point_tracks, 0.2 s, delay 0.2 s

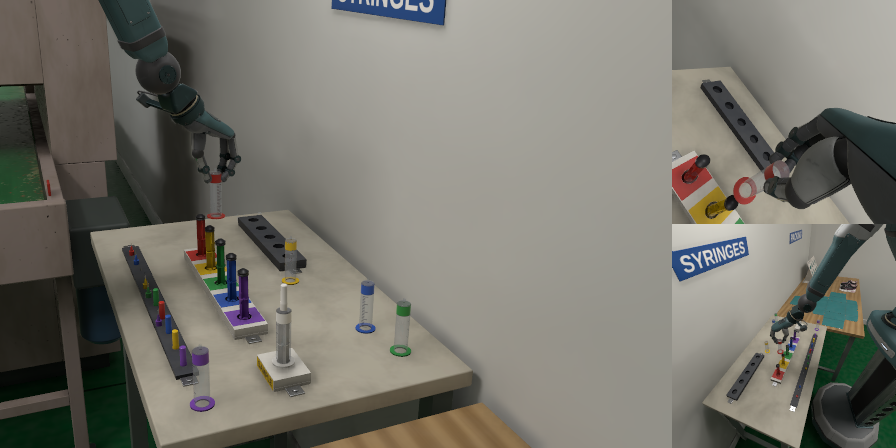R -237 -96 1346, -3 94 34, 77 -20 61, 14, tips 15 32 124, 24 61 126, 6 61 125. Base. Camera 597, 3 -94 -34
0: (212.0, 112.7, 1.305)
1: (206.1, 175.0, 1.336)
2: (221.4, 172.3, 1.357)
3: (0.015, 0.032, 0.124)
4: (0.024, 0.061, 0.126)
5: (0.006, 0.061, 0.125)
base: (0.000, 0.000, 0.000)

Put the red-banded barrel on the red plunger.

0: (196.2, 108.9, 1.358)
1: (194.4, 168.5, 1.393)
2: (202.5, 166.7, 1.407)
3: (0.019, 0.061, 0.112)
4: (0.021, 0.046, 0.120)
5: (0.005, 0.048, 0.119)
base: (0.000, 0.000, 0.001)
